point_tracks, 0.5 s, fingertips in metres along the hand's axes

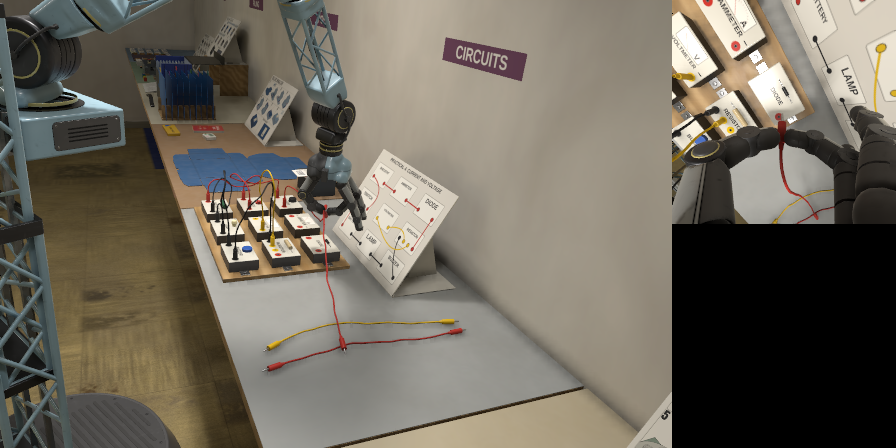R -25 -30 1489, -7 87 50, 98 16 -14, 4, tips 0 -17 158, 30 95 176, 0 10 160, -30 95 177. Base. Camera 712, 8 -92 -39
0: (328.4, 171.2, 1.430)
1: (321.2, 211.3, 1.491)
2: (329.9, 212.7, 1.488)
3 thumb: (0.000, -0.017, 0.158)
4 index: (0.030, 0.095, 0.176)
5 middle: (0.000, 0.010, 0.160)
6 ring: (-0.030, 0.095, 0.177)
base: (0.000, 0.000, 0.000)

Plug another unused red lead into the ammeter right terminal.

0: (324.5, 160.4, 1.538)
1: (314.4, 202.2, 1.558)
2: (321.1, 203.5, 1.553)
3 thumb: (0.000, -0.002, 0.148)
5 middle: (0.000, -0.014, 0.143)
